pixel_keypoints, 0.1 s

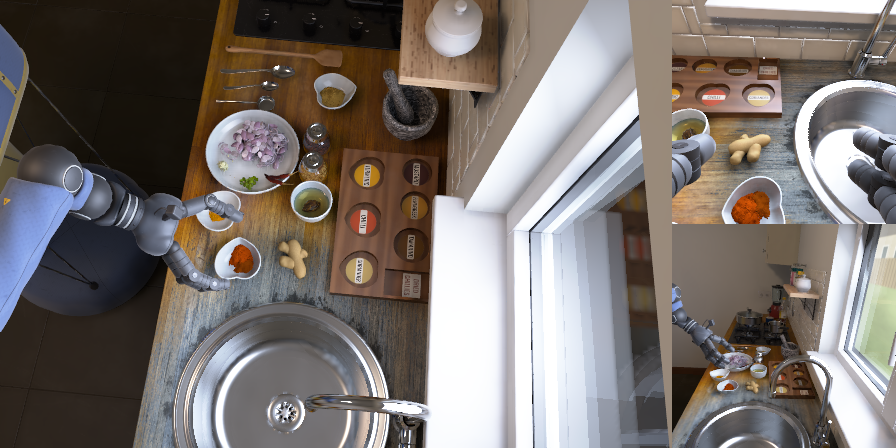R -210 47 1149, 76 35 55, -17 92 -35, 115, tips 0 -70 177, 15 68 178, -15 68 178. Base. Camera 2214, 2 -35 -94

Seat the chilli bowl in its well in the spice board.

R334498512400487512378588510t500499500i500500500m500500500 B500500500
